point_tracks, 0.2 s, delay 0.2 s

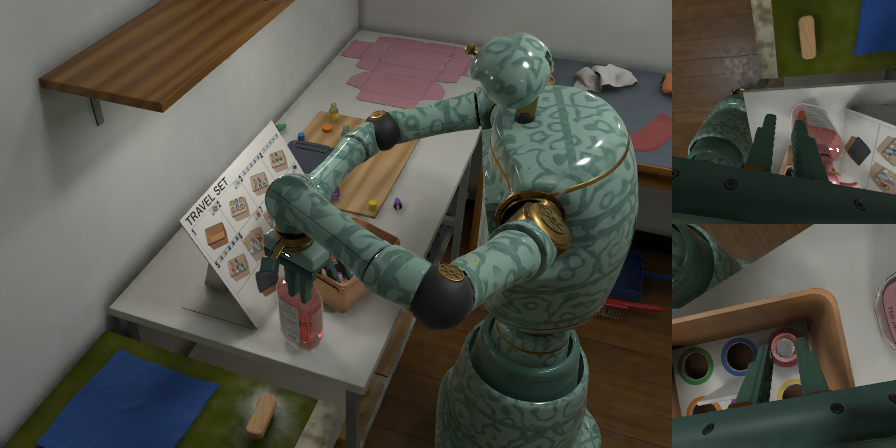R 13 123 1523, 33 88 33, -65 47 -60, 25. L -65 122 1221, 3 78 62, -77 -38 51, 18. Base. Camera 1898, -2 -78 -63
0: (322.4, 230.8, 1.484)
1: (347.1, 272.9, 1.537)
2: (334.2, 283.3, 1.510)
10: (294.5, 239.8, 1.146)
11: (290.9, 286.6, 1.231)
12: (306.9, 295.8, 1.212)
base: (0.000, 0.000, 0.000)

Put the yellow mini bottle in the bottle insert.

0: (322.1, 212.2, 1.452)
1: (347.3, 255.8, 1.505)
2: (334.1, 266.2, 1.479)
10: (294.5, 239.8, 1.146)
11: (291.0, 286.7, 1.231)
12: (306.9, 295.9, 1.212)
